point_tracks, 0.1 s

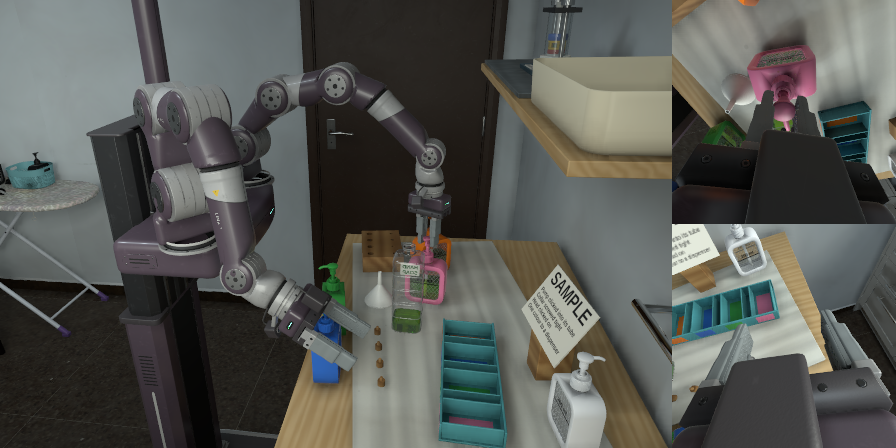R 31 202 858, 84 53 -5, -30 39 -87, 80. L 235 39 1302, 4 92 40, 77 22 -59, 24. Base. Camera 742, -3 -92 -40
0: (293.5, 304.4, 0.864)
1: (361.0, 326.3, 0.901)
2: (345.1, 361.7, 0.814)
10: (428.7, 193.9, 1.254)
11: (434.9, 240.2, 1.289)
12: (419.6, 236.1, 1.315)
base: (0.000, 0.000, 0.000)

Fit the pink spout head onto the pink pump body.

0: (294.4, 304.4, 0.864)
1: (361.9, 326.4, 0.901)
2: (346.0, 361.9, 0.814)
10: (428.3, 199.5, 1.261)
11: (432.3, 245.0, 1.299)
12: (420.5, 241.6, 1.319)
